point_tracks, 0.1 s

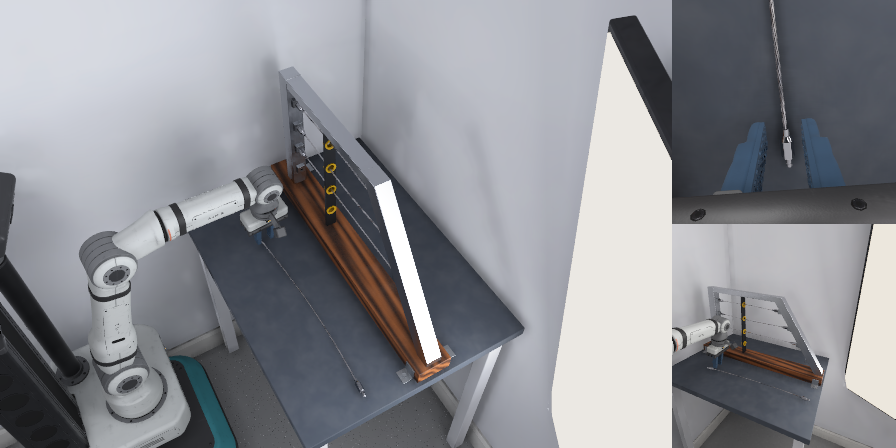R -186 31 1628, -9 54 84, -82 44 -37, 26. Base. Camera 1322, -1 -64 -77
0: (263.0, 209.3, 1.527)
1: (270.7, 231.3, 1.636)
2: (255.5, 239.1, 1.619)
base: (0.000, 0.000, 0.000)

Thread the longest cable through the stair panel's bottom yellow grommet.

0: (263.4, 214.1, 1.541)
1: (272.3, 240.4, 1.641)
2: (260.9, 246.4, 1.628)
